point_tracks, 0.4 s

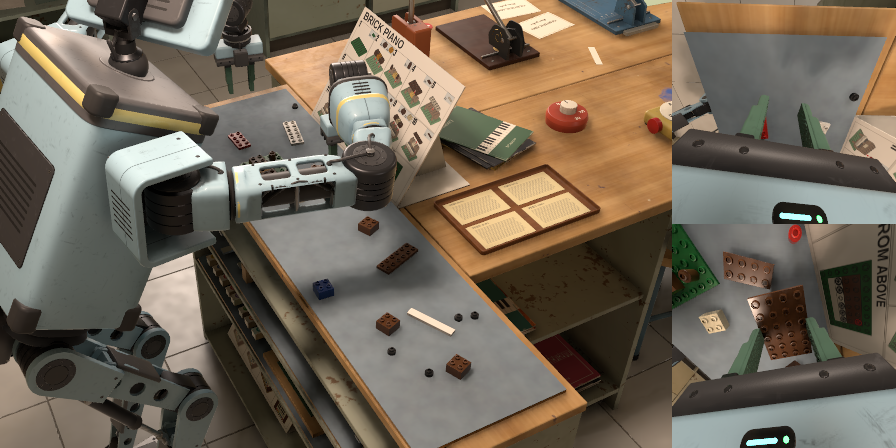R 28 -131 1918, 1 77 63, 94 -22 25, 57. L -230 -332 2150, 0 78 63, 96 -17 21, 39. Base. Camera 1993, 0 -78 -63
0: (347.8, 114.9, 1.842)
1: (331.1, 165.9, 1.908)
2: (364.5, 158.7, 1.927)
10: (236.3, 40.5, 2.075)
11: (252.0, 83.8, 2.156)
12: (227.8, 87.2, 2.144)
base: (0.000, 0.000, 0.000)

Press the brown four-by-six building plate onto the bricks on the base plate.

0: (304.1, 99.6, 1.850)
1: (292.3, 150.3, 1.919)
2: (320.6, 142.1, 1.940)
10: (236.3, 40.9, 2.076)
11: (251.9, 84.2, 2.157)
12: (227.7, 87.6, 2.145)
